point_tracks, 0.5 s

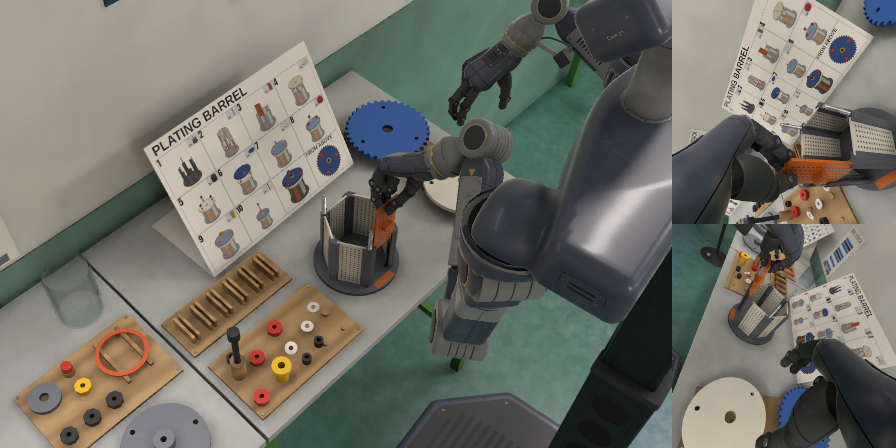R 282 -221 1579, -2 62 78, -91 30 -27, 84, tips 15 -3 124, 24 96 125, 6 96 125, -10 40 66, -21 39 60. L 91 -33 1447, -34 79 50, 74 56 -37, 0, tips 15 -40 125, 24 -54 126, 6 -55 125, -10 -43 57, -22 -41 52. Base. Camera 1331, 2 -62 -78
0: (490.6, 61.4, 1.485)
1: (502.7, 102.4, 1.593)
2: (456.6, 116.5, 1.565)
3: (0.015, -0.003, 0.124)
4: (0.024, 0.096, 0.125)
5: (0.006, 0.096, 0.125)
6: (-0.010, 0.040, 0.066)
7: (-0.021, 0.039, 0.060)
10: (412.6, 147.9, 1.387)
11: (390.5, 207.3, 1.444)
12: (381.9, 201.2, 1.451)
13: (0.015, -0.040, 0.125)
14: (0.024, -0.054, 0.126)
15: (0.006, -0.055, 0.125)
16: (-0.010, -0.043, 0.057)
17: (-0.022, -0.041, 0.052)
base: (0.000, 0.000, 0.000)

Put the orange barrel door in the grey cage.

0: (490.5, 61.5, 1.485)
1: (502.7, 102.4, 1.593)
2: (456.5, 116.6, 1.565)
4: (0.024, 0.096, 0.126)
5: (0.006, 0.097, 0.125)
10: (408.6, 178.0, 1.446)
11: (387.5, 233.9, 1.503)
12: (379.3, 227.9, 1.511)
13: (0.017, -0.049, 0.123)
14: (0.023, -0.049, 0.124)
15: (0.006, -0.051, 0.124)
16: (-0.010, -0.042, 0.057)
17: (-0.021, -0.040, 0.053)
